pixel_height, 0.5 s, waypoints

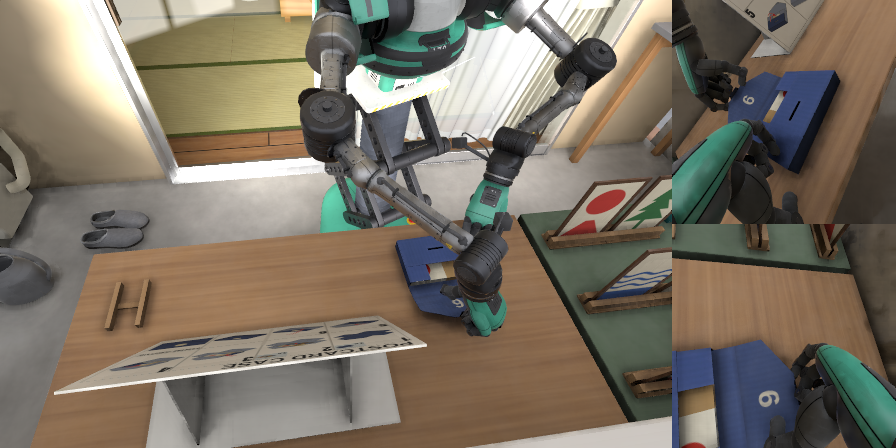R 255 656 303, -26 92 31, 79 38 -47, 30, tips 16 16 107, 16 78 107, 6 44 75, -10 40 66, -22 39 60. L 310 671 497, 0 100 2, 43 -2 90, 29, tips 16 -16 107, 16 -78 107, 7 -43 75, -10 -40 66, -22 -39 60. Base. Camera 695, 1 79 61, 100 -2 0

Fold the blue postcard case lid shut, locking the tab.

R459290065500500500499t499500500i500500501m500501499r500500500l500500500 L464232019501500499502t500500500i499496503m500500500r501500499l501500500 B500500500
